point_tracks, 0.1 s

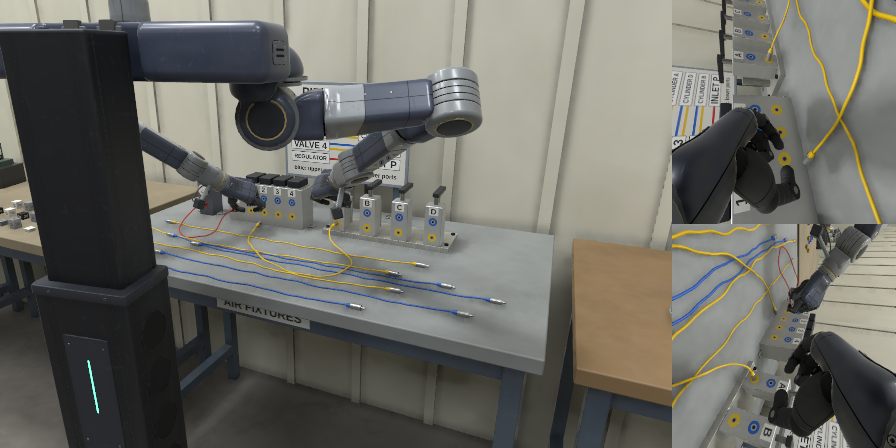R -1 -50 1273, 31 38 87, -91 -14 38, 12, tips 17 28 107, 17 66 108, 7 43 74, -10 40 66, -21 39 59. L -261 -39 1492, 10 52 85, -99 1 11, 12, tips 17 -28 107, 18 -66 108, 6 -43 74, -10 -40 66, -22 -39 59. Base. Camera 1366, 0 -94 -33
0: (318.9, 183.0, 1.169)
1: (340.1, 204.5, 1.267)
2: (328.9, 203.0, 1.279)
3: (0.017, 0.028, 0.107)
4: (0.017, 0.066, 0.108)
5: (0.007, 0.043, 0.074)
6: (-0.010, 0.040, 0.066)
7: (-0.021, 0.039, 0.059)
10: (238.8, 187.2, 1.390)
11: (244.2, 210.2, 1.494)
12: (254.4, 210.2, 1.490)
13: (0.017, -0.028, 0.107)
14: (0.018, -0.066, 0.108)
15: (0.006, -0.043, 0.074)
16: (-0.010, -0.040, 0.066)
17: (-0.022, -0.039, 0.059)
base: (0.000, 0.000, 0.000)

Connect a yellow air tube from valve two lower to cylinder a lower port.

0: (319.1, 183.0, 1.168)
1: (340.2, 204.6, 1.267)
2: (329.0, 203.0, 1.279)
4: (0.017, 0.067, 0.108)
7: (-0.021, 0.039, 0.060)
10: (245.5, 186.9, 1.408)
11: (248.3, 210.6, 1.509)
12: (258.6, 210.8, 1.506)
16: (-0.010, -0.041, 0.065)
17: (-0.021, -0.039, 0.059)
